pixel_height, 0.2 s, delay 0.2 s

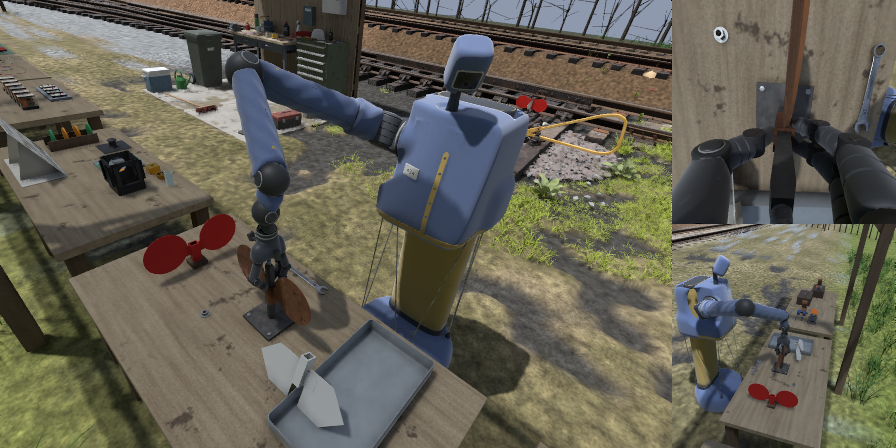R -158 783 804, 0 100 0, 68 0 73, 19, tips 0 -22 176, 15 20 178, -15 20 178. Base. Camera 945, 4 56 83, 100 -6 0

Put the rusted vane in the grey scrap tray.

R268264235500500500485t500526488i500478491m500480491 B500500500
